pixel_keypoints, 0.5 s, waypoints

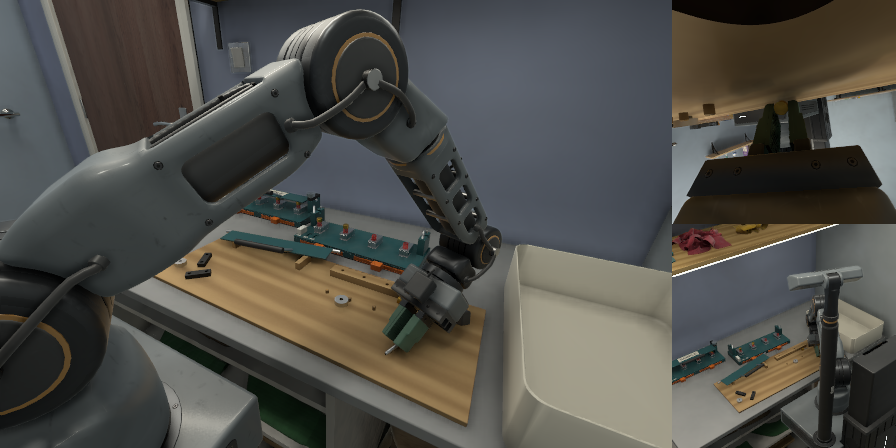R 96 172 461, -64 76 -14, 57 34 -75, 14. Base. Camera 377, 1 -91 -41

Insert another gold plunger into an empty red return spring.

R609533462557622475572638481 B500500500
